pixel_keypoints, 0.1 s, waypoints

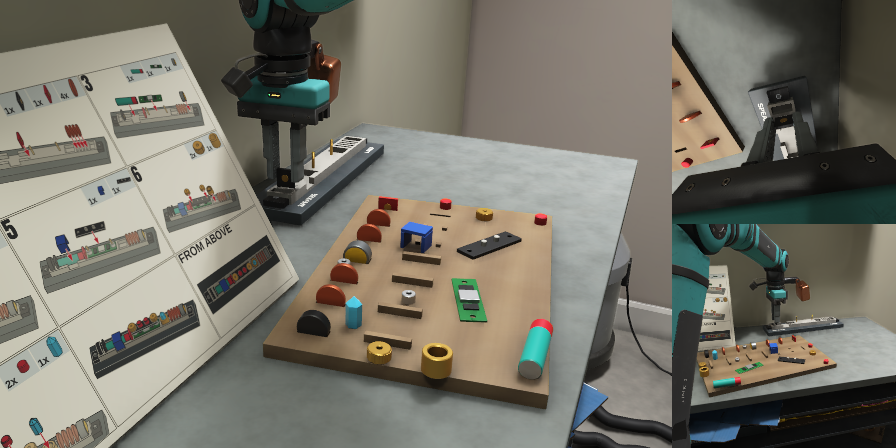R -68 -72 908, 0 91 40, -92 -16 35, 25. Camera 358, 1 -92 -40

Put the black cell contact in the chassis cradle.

R446298505462434506436427504
